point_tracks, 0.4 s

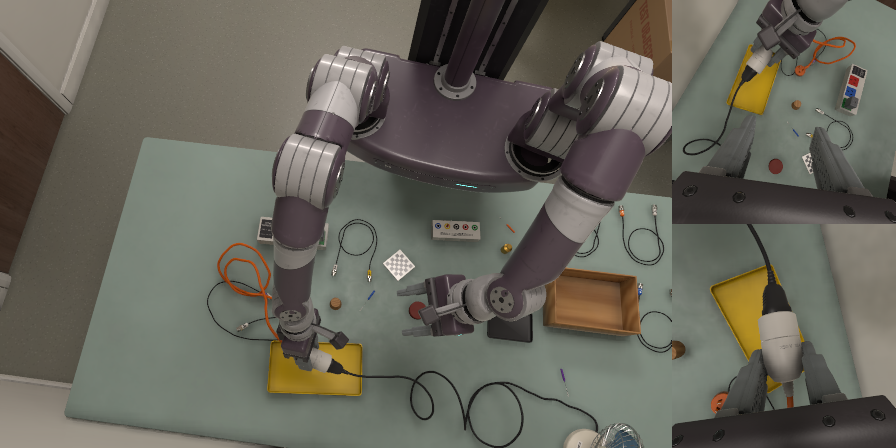R -58 279 979, 10 66 75, -26 74 -62, 39. L 133 160 833, -56 26 79, -10 -96 26, 60. Base. Camera 1175, 0 -31 -95
0: (298.8, 326.4, 0.889)
1: (311.6, 341.6, 0.997)
2: (303.5, 366.9, 0.961)
10: (459.1, 302.5, 0.739)
11: (405.3, 289.1, 0.844)
12: (411.2, 333.5, 0.823)
base: (0.000, 0.000, 0.000)

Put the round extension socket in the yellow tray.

0: (290.7, 339.2, 0.925)
1: (314.1, 355.7, 1.020)
2: (310.3, 364.9, 1.010)
10: (458.7, 302.2, 0.739)
11: (405.0, 288.7, 0.844)
12: (410.9, 333.1, 0.823)
